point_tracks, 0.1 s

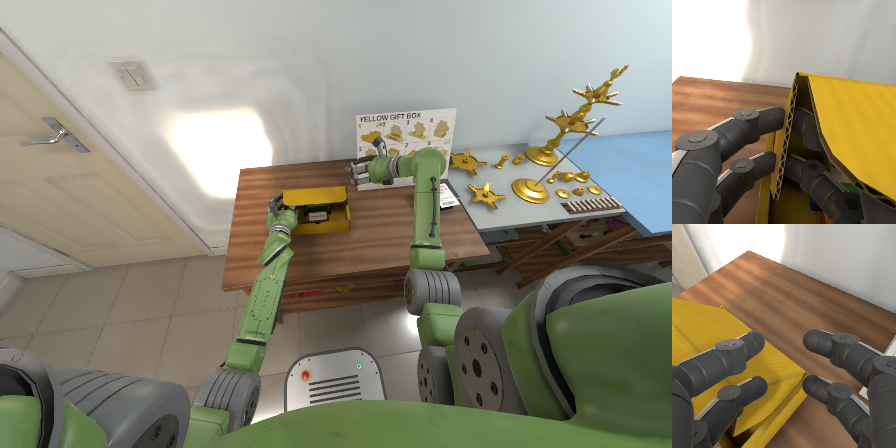R 62 -178 743, -66 -12 74, 65 -58 49, 26, tips 18 -20 147, 18 21 147, -18 21 147, -18 -21 146. L -178 -82 787, -7 -67 74, 99 -14 -4, 0, tips 18 8 146, 18 -5 145, -18 -11 146, -18 2 145. Base. Head -8 55. Camera 1514, 0 -57 -82
0: (383.2, 167.0, 0.654)
1: (349.3, 172.7, 0.732)
2: (357.7, 166.4, 0.754)
3: (0.018, -0.020, 0.147)
4: (0.018, 0.021, 0.147)
5: (-0.018, 0.021, 0.147)
6: (-0.018, -0.021, 0.146)
10: (280.5, 222.6, 0.699)
11: (287.0, 199.3, 0.787)
12: (281.5, 200.1, 0.788)
13: (0.018, 0.008, 0.146)
14: (0.018, -0.005, 0.145)
15: (-0.018, -0.011, 0.146)
16: (-0.018, 0.002, 0.145)
base: (0.000, 0.000, 0.000)
head: (-0.141, 0.959)

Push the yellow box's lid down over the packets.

0: (362.4, 161.8, 0.656)
1: (335.9, 171.9, 0.750)
2: (346.1, 166.7, 0.769)
3: (0.018, -0.021, 0.146)
4: (0.018, 0.022, 0.146)
10: (280.6, 223.0, 0.702)
11: (287.2, 200.1, 0.791)
12: (281.6, 200.9, 0.792)
13: (0.018, -0.010, 0.137)
14: (0.018, 0.025, 0.125)
15: (-0.018, 0.023, 0.125)
16: (-0.018, -0.029, 0.121)
